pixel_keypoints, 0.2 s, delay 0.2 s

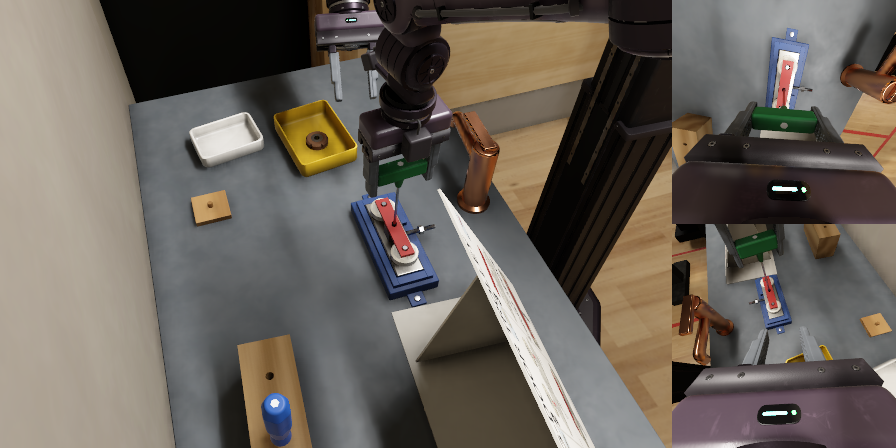R 31 -210 944, 8 100 4, -100 9 -5, 44. L 90 -64 836, 1 62 78, 93 -30 22, 75. Base. Camera 774, -2 -63 -78

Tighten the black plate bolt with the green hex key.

R512189500 L569332501569399518555462483 B500500500
